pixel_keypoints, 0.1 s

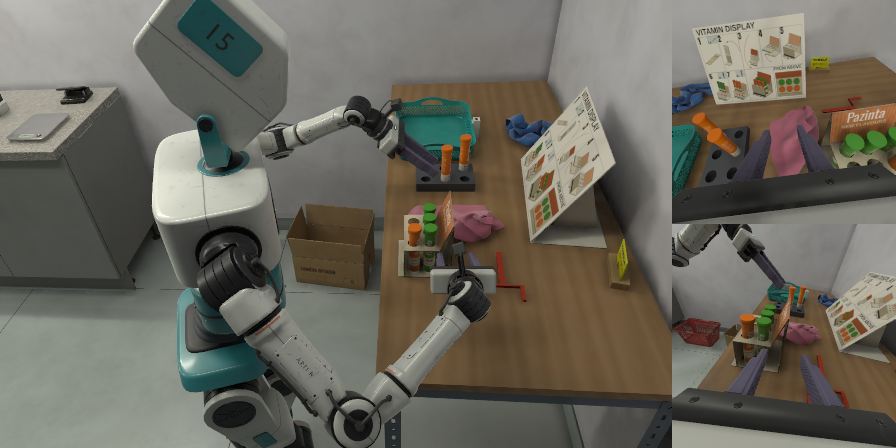R 279 82 1211, 13 -24 96, 99 -2 -13, 60. L 263 -159 1415, 81 51 29, -12 63 -77, 48. Base. Camera 966, -8 -78 -63

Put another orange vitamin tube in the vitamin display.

R623577500 L568363521603403532597385532 B500500500
